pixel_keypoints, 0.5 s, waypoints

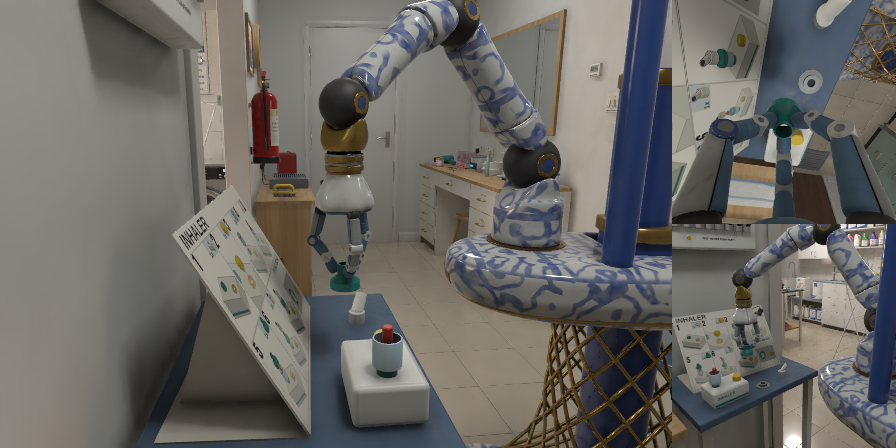R 14 66 760, 1 98 22, 98 3 -20, 19, tips 0 -18 146, 15 9 145, -16 9 146. Base. Camera 390, 0 -98 -21

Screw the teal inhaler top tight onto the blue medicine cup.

R540447297532583293548580317t500503499i495498498m506498498
